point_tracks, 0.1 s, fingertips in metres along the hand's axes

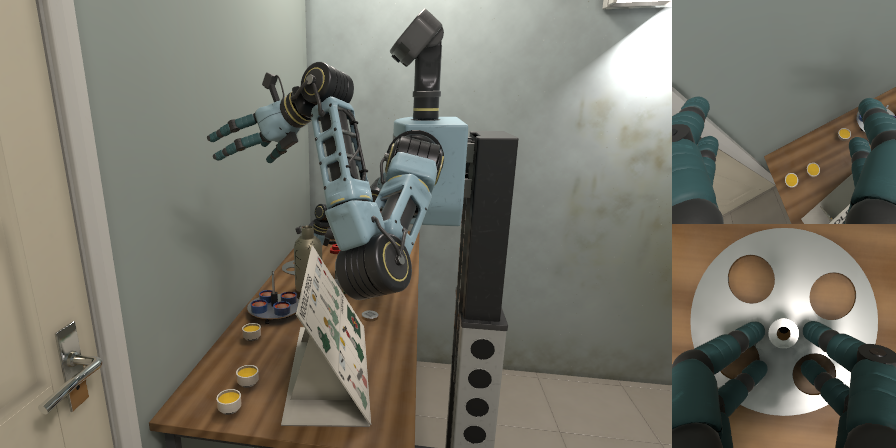R -114 153 1841, -34 90 28, 7 -28 96, 29, tips 19 -22 131, 19 23 131, -19 23 131, -19 -23 131. L -176 -147 874, -74 36 57, 59 -7 80, 112, tips 19 66 131, 19 -66 131, -19 -66 131, -19 66 131. Base. Camera 684, -1 -96 -28
0: (316.5, 234.3, 1.807)
1: (306.1, 262.8, 1.818)
2: (307.6, 258.5, 1.865)
3 thumb: (0.019, -0.022, 0.131)
4 index: (0.019, 0.023, 0.131)
5 middle: (-0.019, 0.023, 0.131)
6 ring: (-0.019, -0.023, 0.131)
10: (285.5, 116.4, 0.805)
11: (267.9, 149.1, 0.927)
12: (216.3, 144.8, 0.821)
13 thumb: (0.019, 0.066, 0.131)
14 index: (0.019, -0.066, 0.131)
15 middle: (-0.019, -0.066, 0.131)
16 ring: (-0.019, 0.066, 0.131)
base: (0.000, 0.000, 0.000)

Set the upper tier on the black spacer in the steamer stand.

0: (316.6, 234.1, 1.807)
1: (306.2, 262.5, 1.818)
2: (307.7, 258.2, 1.864)
10: (285.5, 116.5, 0.805)
11: (267.9, 149.1, 0.927)
12: (216.3, 144.8, 0.821)
